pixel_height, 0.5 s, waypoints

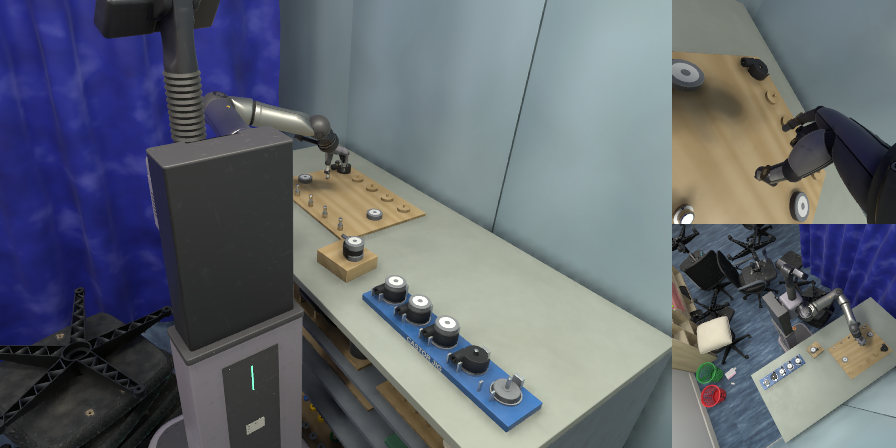R 25 657 1447, 1 100 0, 67 0 74, 42, tips 13 2 104, 13 77 105, 5 36 62, -8 34 55. Base. Camera 763, 2 51 86, 100 -4 0

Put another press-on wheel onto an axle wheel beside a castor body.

R306158092500471501499t500500500i500500500m500500499r500500500 B500500500
